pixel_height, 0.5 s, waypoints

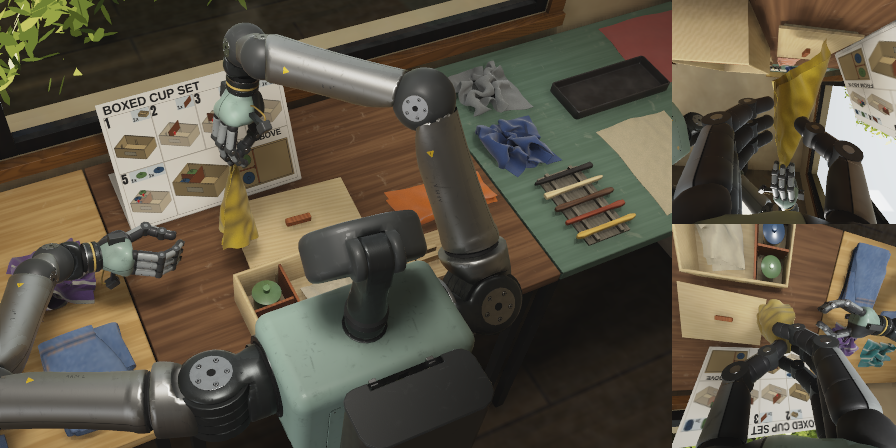R -124 1195 1113, -9 98 -19, -78 -19 -60, 0, tips 0 -5 145, 23 -3 145, 0 10 150, -23 -3 145. L -255 1382 1036, 89 22 41, -41 -1 91, 24, tips 0 21 145, 23 -20 146, 0 -20 146, -23 -20 146. Base. Camera 1554, 4 78 62, 100 -5 0

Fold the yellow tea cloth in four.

R236155356517501482500t500508497i500500500m500487495r500500500 L178243168502499497501t500501500i500500500m500500500r500500500 B500500500
